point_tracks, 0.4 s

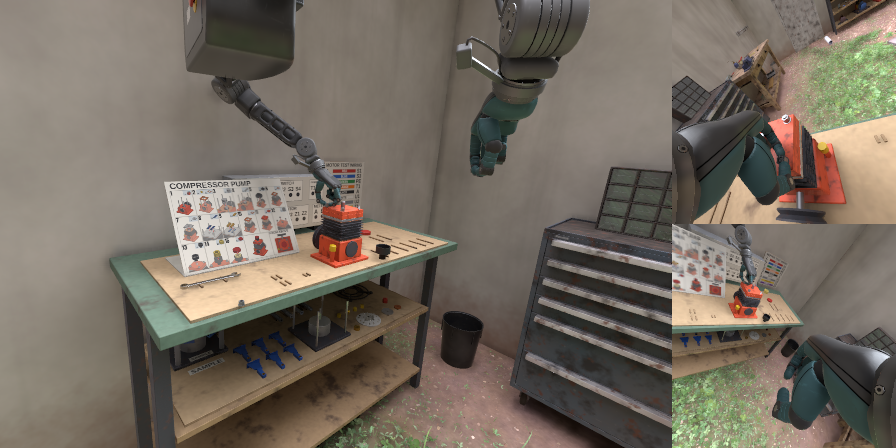R 234 -74 538, -7 97 24, 19 -23 95, 7, tips 17 31 106, 18 62 107, 7 44 74, -10 40 66. L -30 -61 1180, -7 97 24, -91 -16 38, 2, tips 18 -34 106, 18 -58 108, 7 -45 63, -10 -44 55. Base. Camera 425, 6 -97 -24
0: (491.4, 100.5, 0.508)
1: (479.8, 178.8, 0.525)
2: (476.2, 177.3, 0.550)
3: (0.017, 0.031, 0.106)
4: (0.018, 0.062, 0.107)
5: (0.007, 0.044, 0.074)
6: (-0.010, 0.040, 0.066)
10: (328.8, 172.6, 1.150)
11: (323.8, 205.6, 1.184)
12: (329.4, 206.5, 1.175)
13: (0.018, -0.034, 0.106)
14: (0.018, -0.058, 0.108)
15: (0.007, -0.045, 0.063)
16: (-0.010, -0.044, 0.055)
base: (0.000, 0.000, 0.000)

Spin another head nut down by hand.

0: (491.2, 100.7, 0.508)
1: (479.6, 178.9, 0.525)
2: (476.0, 177.4, 0.550)
5: (0.007, 0.044, 0.073)
10: (329.2, 172.6, 1.149)
11: (325.3, 205.7, 1.185)
12: (328.5, 206.8, 1.170)
13: (0.018, -0.040, 0.104)
14: (0.019, -0.053, 0.105)
